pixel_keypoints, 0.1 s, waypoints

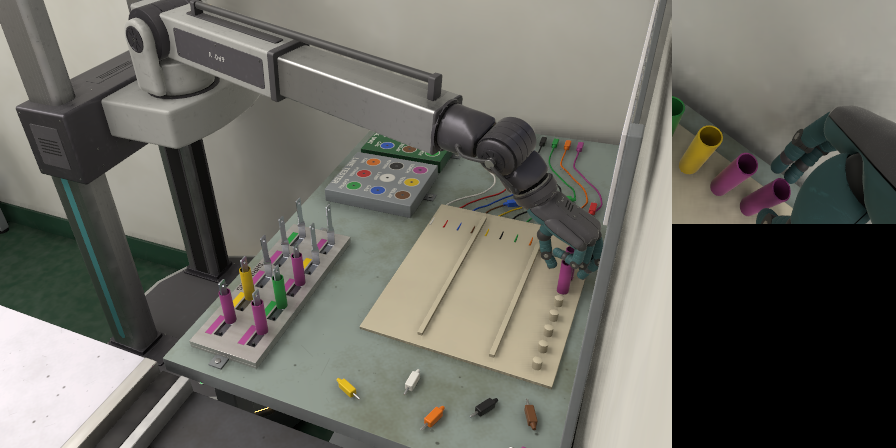R 370 65 1002, 7 82 57, 88 21 -42, 32, tips 15 24 122, 24 71 123, 7 71 123, -9 31 79, -18 32 70. Base. Camera 1517, -7 -82 -57

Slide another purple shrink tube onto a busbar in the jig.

R739473505711559506747571504t500500500i500500500m500500500r501499498l501500500 B499500500
